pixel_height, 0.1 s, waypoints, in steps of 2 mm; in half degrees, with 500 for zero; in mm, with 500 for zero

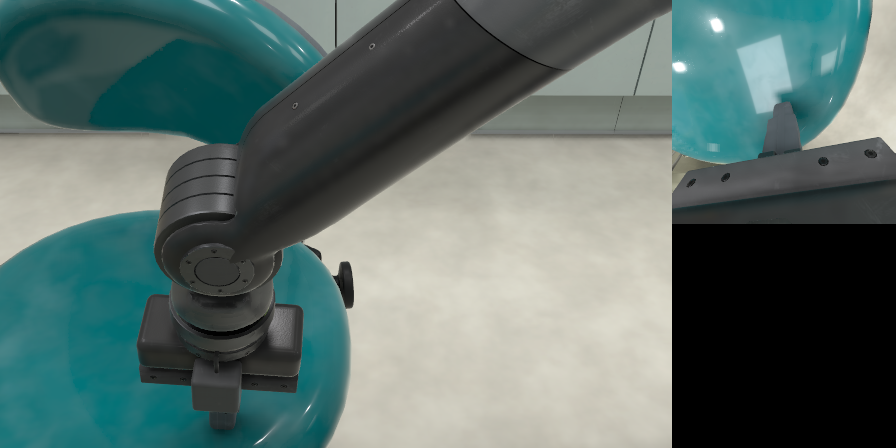R -91 474 382, -11 98 16, 99 11 0, 0. Camera 1033, 0 60 80, 100 0 0

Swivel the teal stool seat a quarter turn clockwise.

R223401284501498501540
